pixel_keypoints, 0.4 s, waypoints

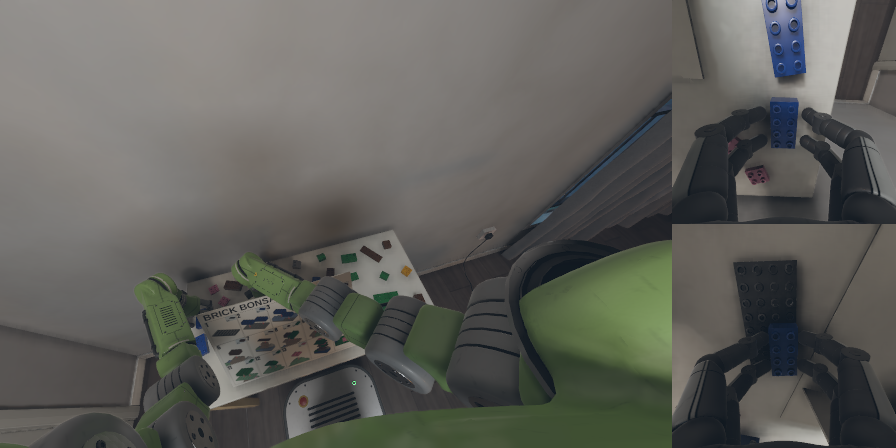R -246 276 886, 0 59 81, 61 64 -47, 30, tips 18 -23 146, 18 23 146, -18 23 146, -18 -23 146. L -480 329 848, 0 59 81, -95 25 -18, 39, tips 18 27 147, 18 -28 147, -18 -28 147, -18 28 147. Base. Camera 906, 0 -59 -81

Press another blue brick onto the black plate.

R424587481427597487436617479t500493500i500506501m500506501r500493500 L347622506360640508369635503t500490500i500509500m500509500r500491500 B500500500
